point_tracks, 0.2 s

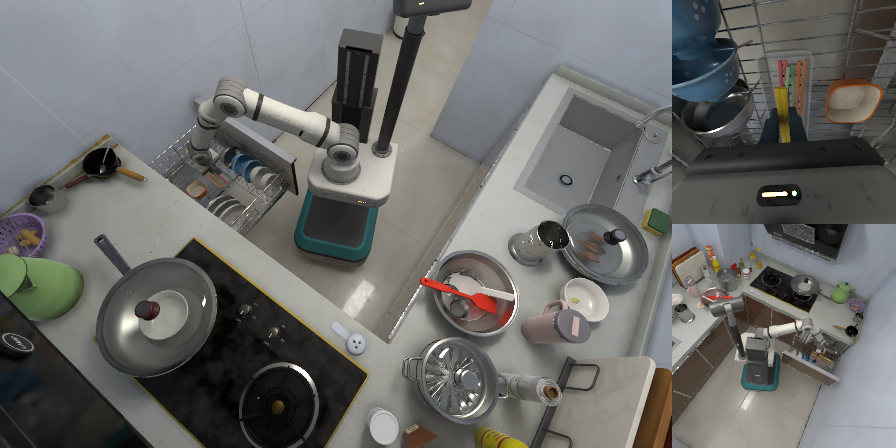R -587 -260 1448, -12 17 98, -60 77 -21, 13. Base. Camera 1857, 3 -40 -92
0: (204.4, 159.0, 1.331)
1: (214.3, 165.9, 1.451)
2: (209.6, 171.0, 1.445)
base: (0.000, 0.000, 0.000)

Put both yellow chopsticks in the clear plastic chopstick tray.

0: (206.7, 161.7, 1.352)
1: (216.1, 168.5, 1.473)
2: (211.9, 173.0, 1.467)
